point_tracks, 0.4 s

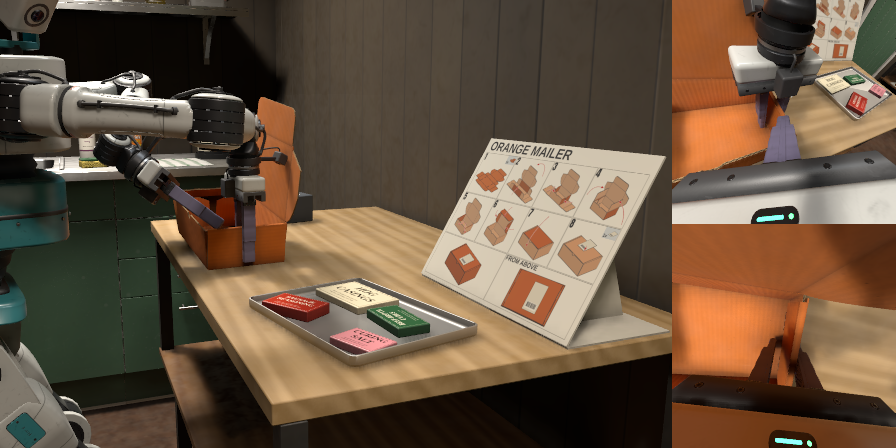R -186 62 1387, 0 98 19, 43 17 -89, 30. L -241 -4 1351, 81 58 -1, 8 -12 -99, 0. Base. Camera 1169, 0 -98 -19
0: (243.6, 195.7, 1.364)
1: (241.2, 250.6, 1.409)
2: (248.7, 255.8, 1.365)
10: (166.9, 186.5, 1.352)
11: (214.8, 220.5, 1.341)
12: (215.7, 221.7, 1.361)
base: (0.000, 0.000, 0.000)

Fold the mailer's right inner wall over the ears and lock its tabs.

0: (244.2, 196.0, 1.365)
1: (241.9, 250.9, 1.410)
2: (249.3, 256.0, 1.366)
10: (167.4, 173.8, 1.345)
11: (213.1, 211.6, 1.338)
12: (213.7, 212.9, 1.357)
